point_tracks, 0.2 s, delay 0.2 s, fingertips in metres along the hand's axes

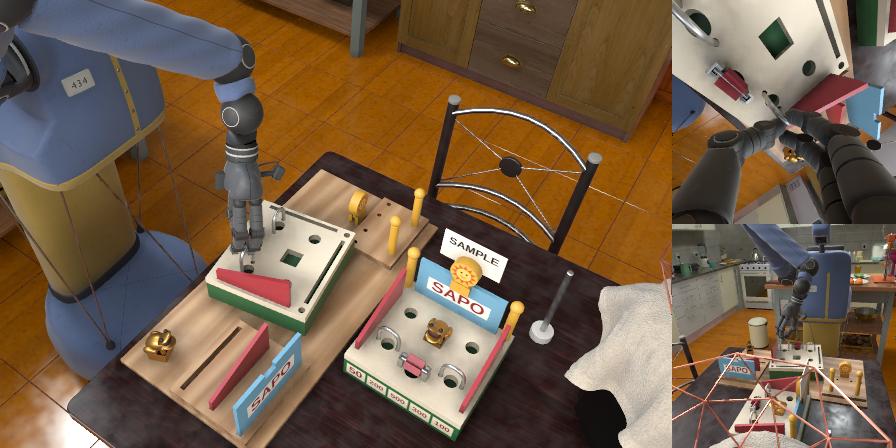R -185 38 1279, -6 90 43, 40 42 -82, 0, tips 0 -9 176, 15 11 179, -15 4 176. Base. Camera 1139, 3 -67 -74
0: (240.9, 185.9, 1.228)
1: (239.3, 240.3, 1.288)
2: (242.2, 244.8, 1.271)
3 thumb: (0.000, -0.009, 0.176)
4 index: (0.015, 0.011, 0.179)
5 middle: (-0.015, 0.004, 0.176)
base: (0.000, 0.000, 0.000)

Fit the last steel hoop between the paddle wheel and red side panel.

0: (240.7, 186.8, 1.230)
1: (239.2, 241.0, 1.290)
2: (242.0, 245.5, 1.273)
3 thumb: (0.000, -0.001, 0.173)
4 index: (0.015, -0.003, 0.173)
5 middle: (-0.015, 0.002, 0.174)
